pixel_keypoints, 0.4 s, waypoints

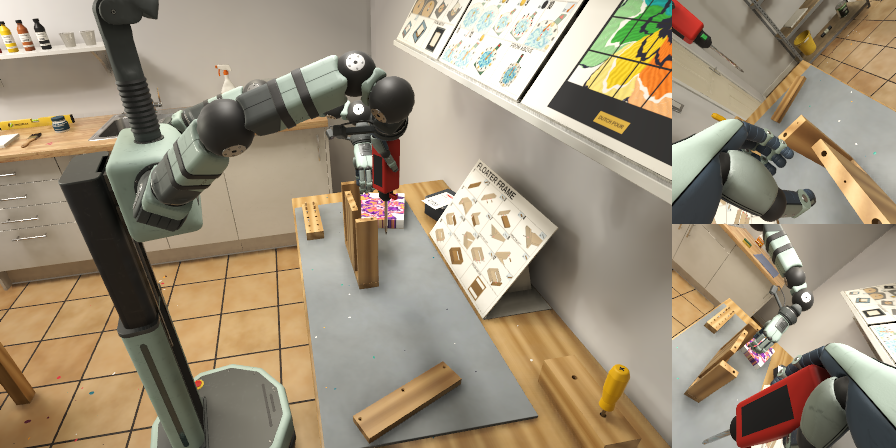R 86 -120 835, 5 76 64, 4 -64 76, 25, tips -17 18 96, 18 51 103, 6 61 105, -13 61 102. L 70 -106 1166, -1 86 52, -21 -51 84, 36, tips 13 -15 104, 17 -63 106, 4 -63 105, -11 -63 102. Base. Camera 816, -7 -85 -53

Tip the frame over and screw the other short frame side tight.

R542325497541416504540404491t524546483i499480490m498483493r502491497 L525381499521437496526448502t500500500i500500500m500501500r500501500 B500500558
